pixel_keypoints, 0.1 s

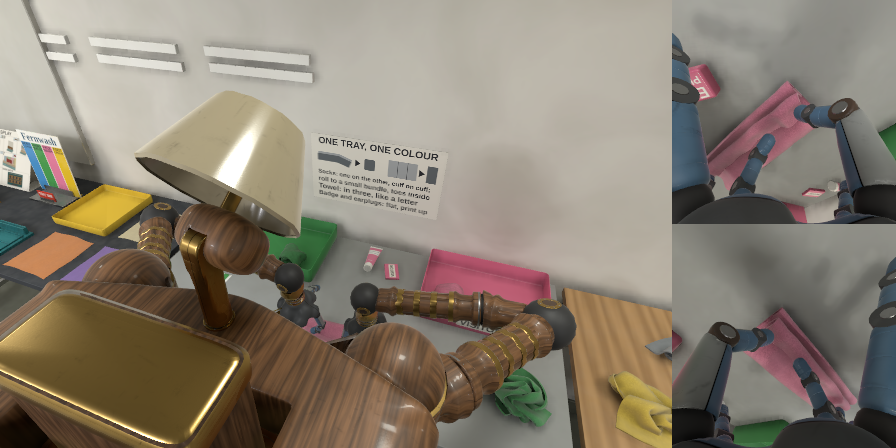R 99 382 1220, 8 67 74, -97 -11 20, 45, tips 0 -32 179, 144 0 159, 0 32 179, -145 0 158. L -106 338 1284, 8 67 73, -95 -16 25, 44, tips 0 32 179, 144 0 160, 0 -32 179, -145 0 158. Base. Camera 1908, -1 -80 -60

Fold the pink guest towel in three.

R531653501540683500522679499t500500500i502500498r500500500 L462622501459649499474654501t500500500i502500498m500500499r500500500 B500500500
